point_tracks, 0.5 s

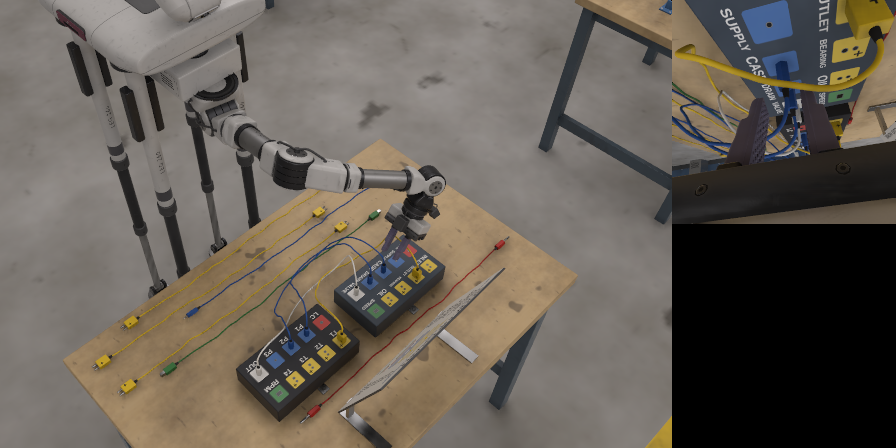R 149 73 1915, -42 82 38, 70 56 -44, 30. Base. Camera 1649, 1 -64 -77
0: (410.8, 213.3, 1.869)
1: (383.7, 245.0, 1.926)
2: (397.3, 255.6, 1.904)
base: (0.000, 0.000, 0.000)

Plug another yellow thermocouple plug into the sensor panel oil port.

0: (392.2, 181.5, 1.825)
1: (370.9, 212.2, 1.906)
2: (386.2, 223.8, 1.882)
